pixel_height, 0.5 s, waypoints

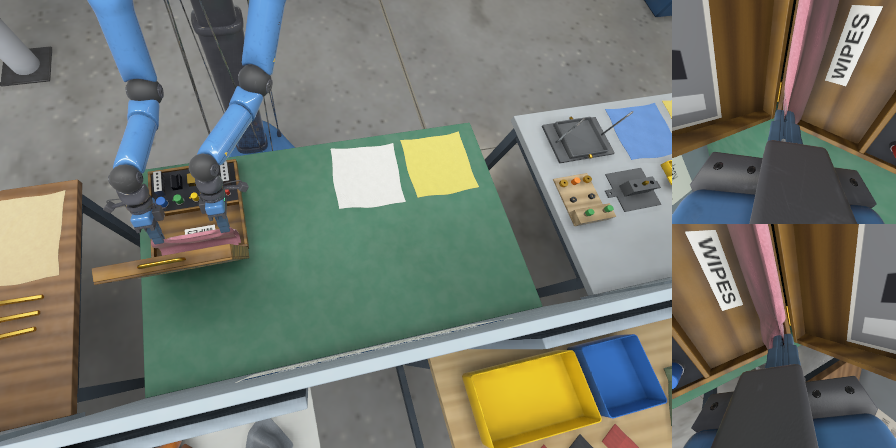R -470 1057 320, 10 88 -46, 18 -47 -86, 3. L -275 1057 361, 10 88 -46, -18 47 87, 3. Base. Camera 1166, 7 94 34, 100 -7 0

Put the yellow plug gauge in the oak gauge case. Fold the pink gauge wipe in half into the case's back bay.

R162228067500500500503 L225218067500500500497 B500500500
